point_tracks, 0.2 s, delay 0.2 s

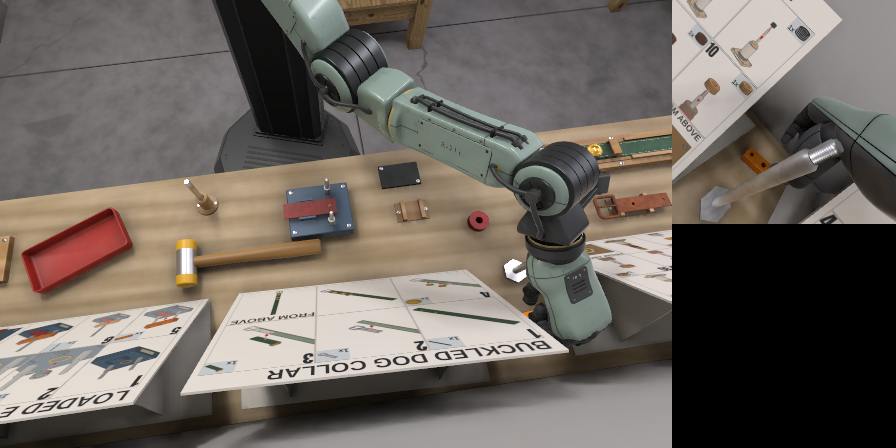R 325 143 599, 3 44 90, 42 81 -41, 24, tips 19 26 148, 20 86 150, 8 53 90, -13 48 80. Base. Camera 708, -1 -34 -94
0: (586.8, 293.2, 0.492)
1: (534.7, 302.1, 0.608)
2: (552.9, 328.0, 0.590)
3: (0.019, 0.026, 0.148)
4: (0.020, 0.086, 0.150)
5: (0.008, 0.053, 0.090)
6: (-0.013, 0.048, 0.080)
base: (0.000, 0.000, 0.000)

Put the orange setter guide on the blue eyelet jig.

0: (568.5, 298.5, 0.530)
1: (522.7, 305.8, 0.646)
2: (539.5, 330.2, 0.628)
5: (0.008, 0.052, 0.089)
